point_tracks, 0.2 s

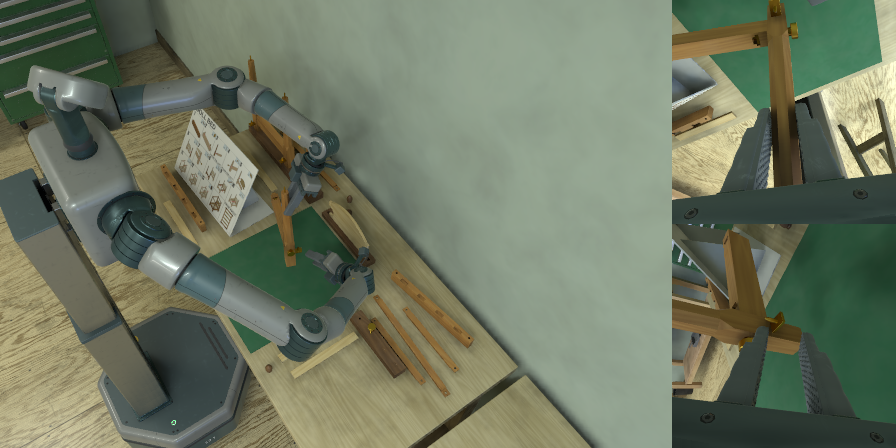R -73 110 1842, -57 -22 79, 52 65 55, 33. L -147 -50 1717, -44 64 63, 28 76 -59, 24. Base. Camera 2448, 2 -60 -80
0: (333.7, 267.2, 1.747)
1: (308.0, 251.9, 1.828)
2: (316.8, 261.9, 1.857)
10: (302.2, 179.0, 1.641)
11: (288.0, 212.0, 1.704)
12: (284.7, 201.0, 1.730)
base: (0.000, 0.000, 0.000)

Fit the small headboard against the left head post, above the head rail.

0: (341.2, 259.0, 1.748)
1: (313.8, 250.8, 1.831)
2: (324.7, 259.1, 1.858)
10: (309.2, 172.7, 1.634)
11: (295.9, 205.4, 1.698)
12: (292.8, 200.7, 1.709)
